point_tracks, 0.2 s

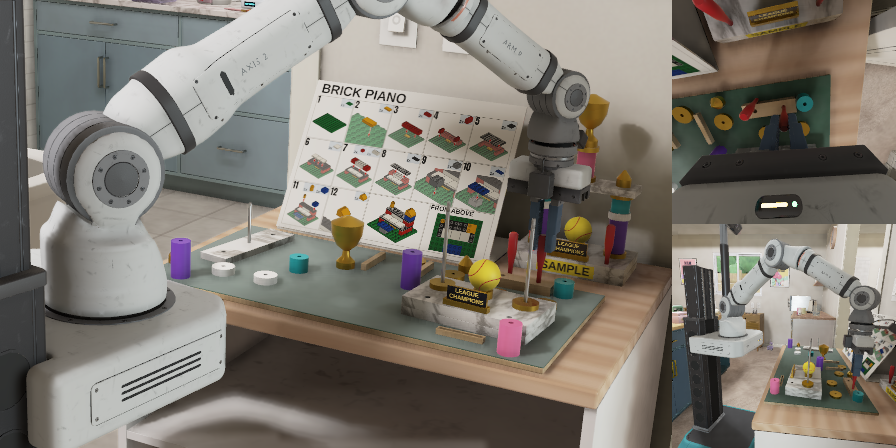R 307 27 1661, -5 96 29, 86 18 -47, 13. Base. Camera 568, 5 -96 -28
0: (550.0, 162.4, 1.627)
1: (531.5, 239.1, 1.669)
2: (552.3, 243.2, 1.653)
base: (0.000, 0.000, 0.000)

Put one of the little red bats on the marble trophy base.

0: (550.1, 137.3, 1.613)
1: (532.8, 215.4, 1.654)
2: (551.1, 218.9, 1.641)
